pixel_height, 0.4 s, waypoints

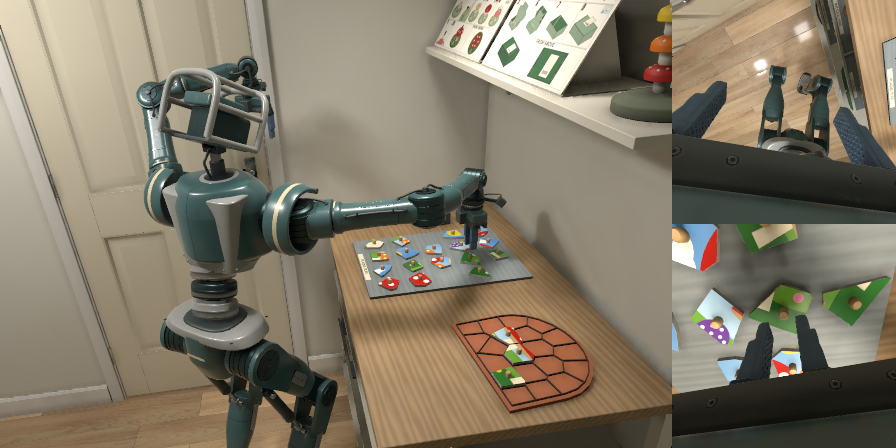R 355 765 1366, 0 100 -1, 20 -1 -98, 25. L -291 445 1622, 0 100 0, 86 0 -51, 110. Base. Camera 834, -3 44 90, 100 7 0

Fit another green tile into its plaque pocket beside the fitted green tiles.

R469252033500500500500 L256132389 B500500500
